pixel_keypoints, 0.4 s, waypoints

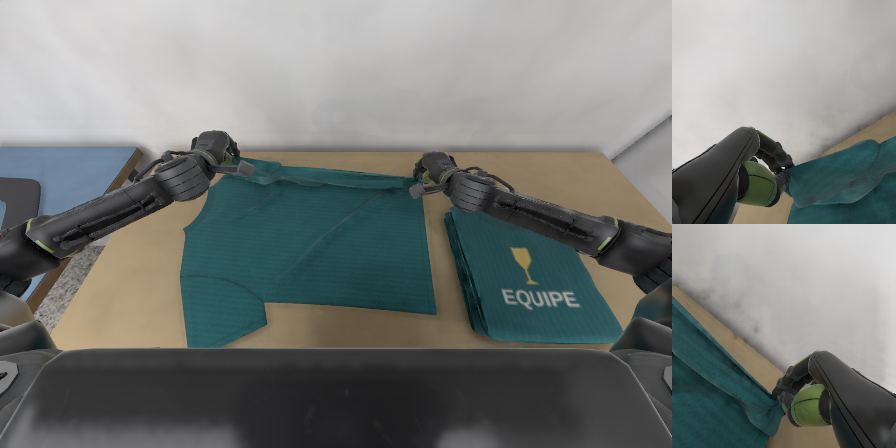R 245 -136 655, -2 14 99, -8 -99 14, 0, tips 17 55 119, 24 56 125, 5 56 126, -12 50 122, -28 52 109. L -273 -172 594, -6 6 100, 9 99 -6, 0, tips 13 -49 120, 25 -54 125, 4 -57 126, -12 -50 122, -27 -53 110. Base. Head 0 57. Camera 548, 0 -54 -84

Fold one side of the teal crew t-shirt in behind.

R601412495582442496581432496t503521486i495479489m500488494r500500500l500500500 L372396499395428499395417499t507474484i496517491m500511495r500499500l500500500 B500500500 E500500
